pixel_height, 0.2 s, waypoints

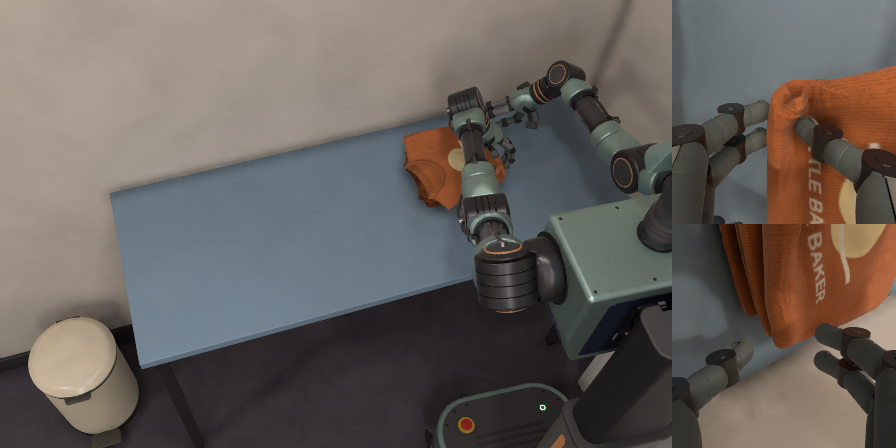R 415 1505 1311, -61 79 9, -78 -58 -24, 45, tips 0 -32 146, 12 31 147, -12 31 147. L 421 1523 1184, 47 88 -6, -86 44 -26, 17, tips 0 17 144, 12 -17 146, -12 -18 146. Base. Camera 1616, 1 84 55, 100 -1 0

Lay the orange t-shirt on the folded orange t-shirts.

R496118121500499495504t500498500i500502500m500502500 L498163096500500498518t500515501i500494500m500494500 B500500500
